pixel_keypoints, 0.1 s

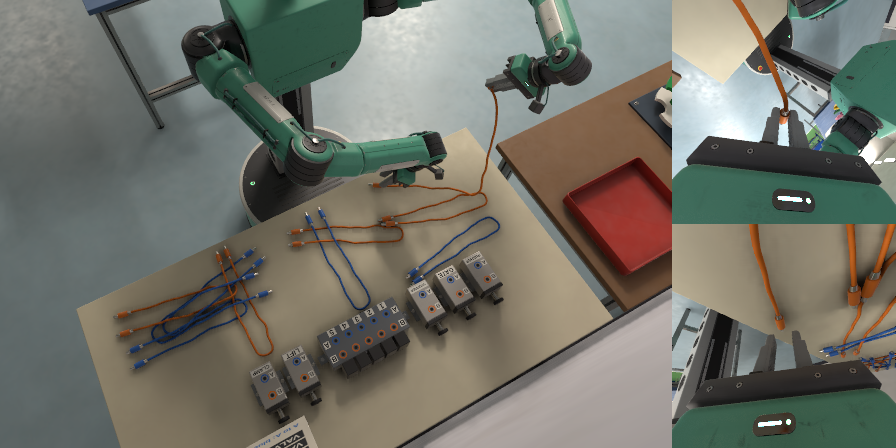R 144 -134 1531, -52 32 79, -8 91 -41, 24. L 404 -357 1320, -57 -1 82, -73 -46 -51, 13. Base. Camera 1389, -1 -42 -91

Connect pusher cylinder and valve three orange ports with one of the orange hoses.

R571408504546423504546442504 L696276500652288502658296497 B500500500
